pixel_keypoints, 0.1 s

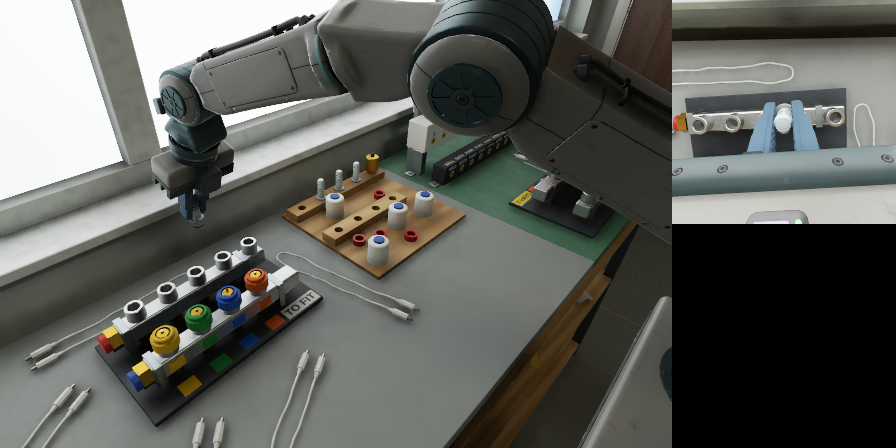R -234 -27 705, -26 63 73, 66 -44 61, 15. Base. Camera 571, 0 -82 -58

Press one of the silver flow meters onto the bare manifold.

R325423432318513439330504430
